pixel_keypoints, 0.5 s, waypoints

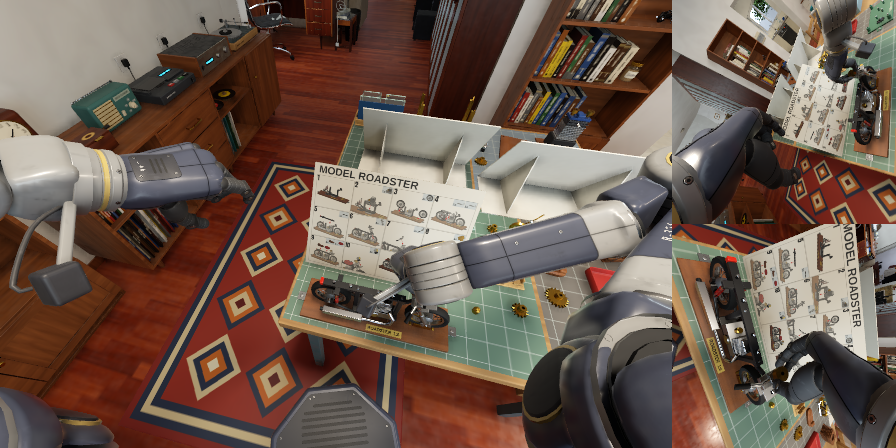R 163 133 548, 40 64 65, -28 -59 76, 16, tips 15 31 124, 24 61 125, 6 63 125, -10 42 56, -22 41 51. L -164 -21 386, 4 28 96, -86 50 -11, 38, tips 15 -11 124, 15 -83 125, 6 -44 74, -10 -40 66, -22 -39 59. Base. Head -5 52. Camera 703, 1 -62 -79

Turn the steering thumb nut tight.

R563545500577601511576587490t502517494i498492498m500491497r500500500l500500500 L336418501370493500408462501t500500500i500500500m500500500r500500500l500500500 B500500500
